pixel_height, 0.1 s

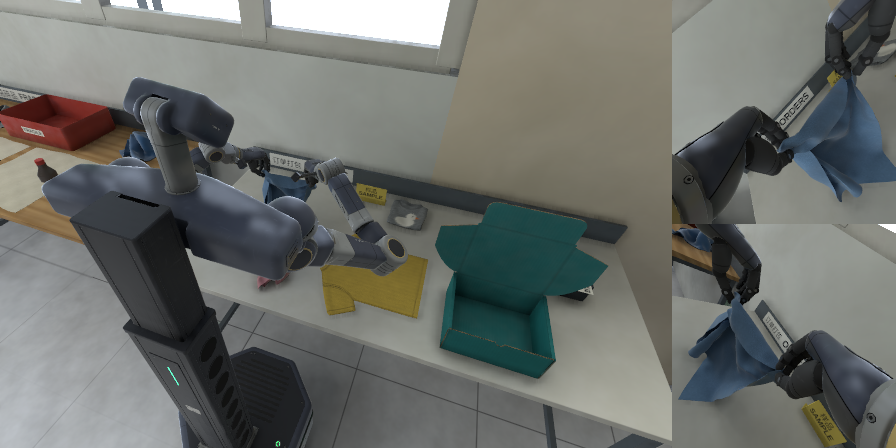R -68 721 1041, -12 94 32, -32 -34 88, 1, tips 15 40 123, 21 56 125, 4 55 125, -13 52 122, -27 53 109. L -244 723 1101, 23 95 23, -65 33 -68, 1, tips 16 -38 123, 21 -54 125, 4 -55 125, -13 -49 121, -27 -51 109. Base. Camera 923, 2 66 75, 100 -4 0

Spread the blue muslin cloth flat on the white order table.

R311184183498501499499t500500500i500501501m500500499r500500500l500500500 L266174181499499502499t500494498i500504499m500501499r500500500l500500500 B500500500
